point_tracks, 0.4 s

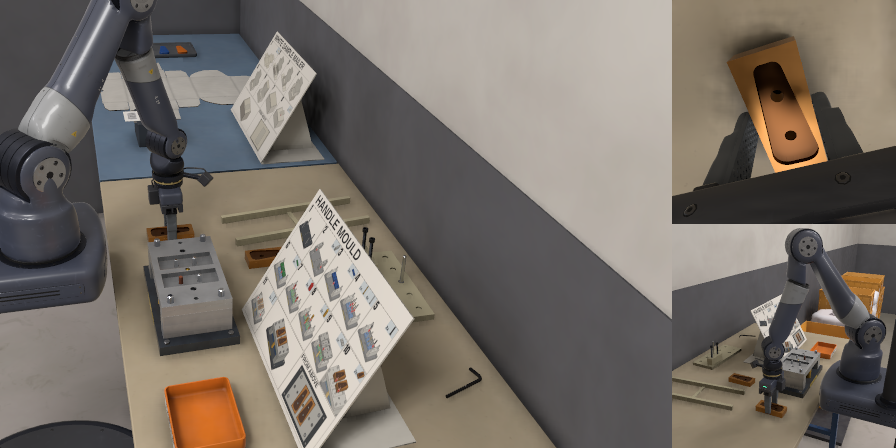R -384 13 1685, -7 87 49, 32 49 -81, 46. Base. Camera 899, 7 -87 -49
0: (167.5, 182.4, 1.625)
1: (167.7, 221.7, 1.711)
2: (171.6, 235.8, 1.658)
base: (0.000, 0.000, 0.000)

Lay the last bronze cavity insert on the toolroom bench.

0: (167.5, 183.7, 1.626)
1: (168.0, 223.9, 1.708)
2: (171.3, 235.9, 1.663)
